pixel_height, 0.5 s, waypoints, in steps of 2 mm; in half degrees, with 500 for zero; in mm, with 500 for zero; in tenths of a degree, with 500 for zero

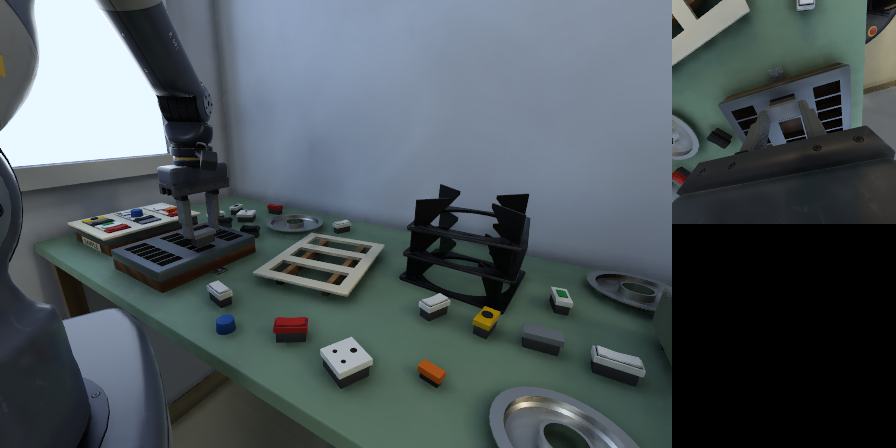R -256 203 573, -1 100 0, -55 0 -84, 44. Base. Camera 1085, 0 32 95, 100 -1 0

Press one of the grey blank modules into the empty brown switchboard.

R202238430500500500489 B500500500
